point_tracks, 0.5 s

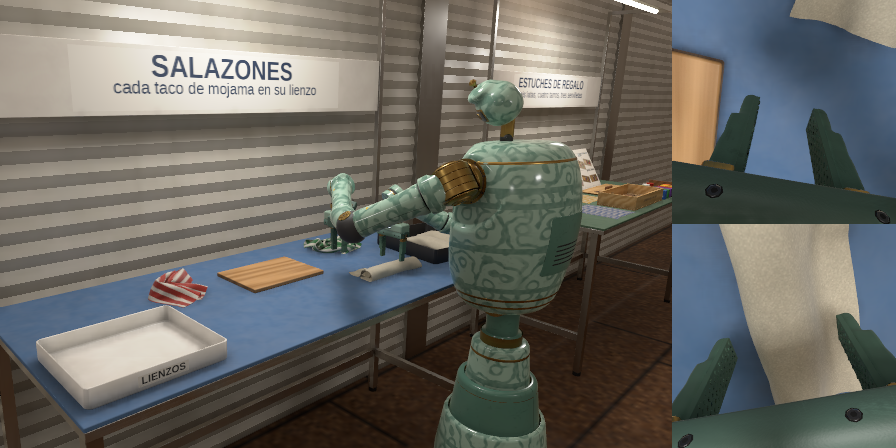R 200 111 1996, -2 97 24, -70 -18 69, 78. L 11 79 1902, -3 97 24, 70 19 -68, 38. Base. Camera 643, 2 -97 -24
0: (392.5, 221.4, 1.968)
1: (401.8, 257.2, 1.962)
2: (380.7, 251.1, 2.030)
10: (339.3, 212.0, 1.873)
11: (344.3, 248.2, 1.882)
12: (332.2, 244.5, 1.922)
base: (0.000, 0.000, 0.000)

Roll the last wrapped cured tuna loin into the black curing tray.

0: (391.4, 232.4, 1.973)
1: (400.5, 268.1, 1.967)
2: (379.6, 261.6, 2.035)
10: (339.4, 211.9, 1.873)
11: (344.4, 248.2, 1.883)
12: (332.3, 244.5, 1.922)
